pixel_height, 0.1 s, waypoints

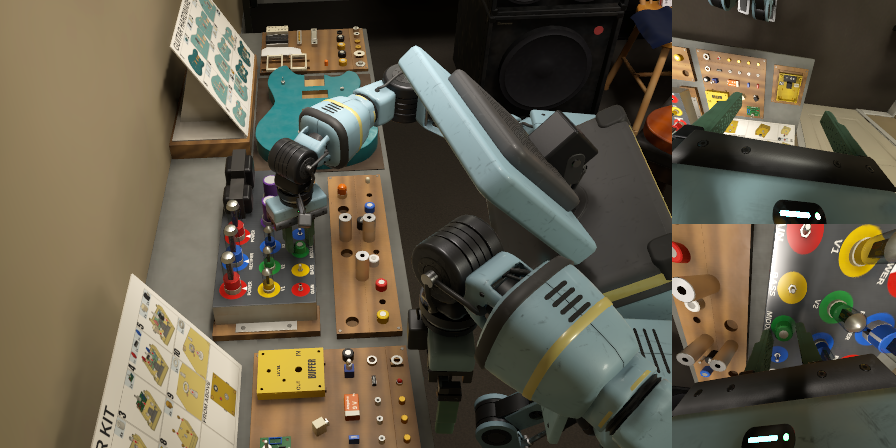R -96 1002 1052, 0 100 0, -89 0 -46, 33. L 112 721 511, 0 100 0, -5 0 -100, 110. Base. Camera 1081, -1 67 74, 100 2 0

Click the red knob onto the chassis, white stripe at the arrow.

R298237092499500500500 L440380360 B500500500
